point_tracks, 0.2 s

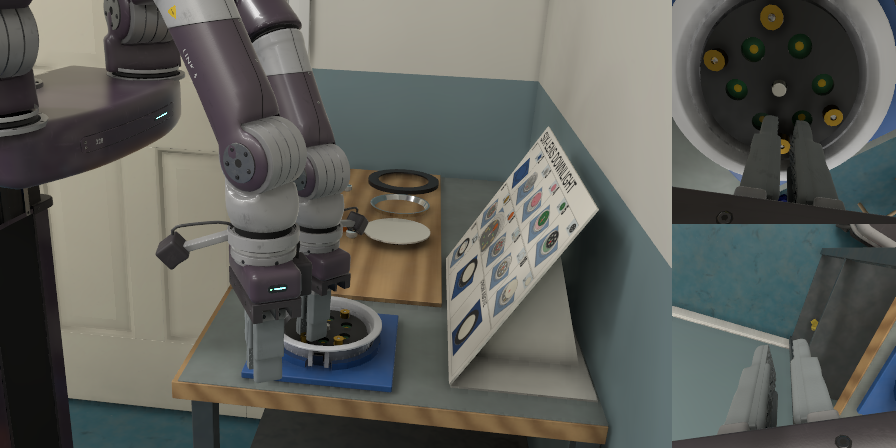R -75 144 776, -3 93 36, -36 -35 87, 17. L -34 142 1027, -5 93 36, 63 31 -71, 13. Base. Camera 553, 4 -93 -36
0: (262.6, 255.5, 0.733)
1: (268.2, 370.6, 0.760)
2: (258.4, 352.6, 0.792)
10: (314.2, 245.6, 0.984)
11: (317.8, 330.9, 1.015)
12: (303.5, 321.2, 1.038)
base: (0.000, 0.000, 0.000)

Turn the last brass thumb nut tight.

0: (262.7, 255.6, 0.733)
1: (268.2, 370.6, 0.760)
2: (258.5, 352.6, 0.792)
10: (315.0, 247.0, 0.979)
11: (313.2, 332.5, 1.010)
12: (310.7, 322.8, 1.035)
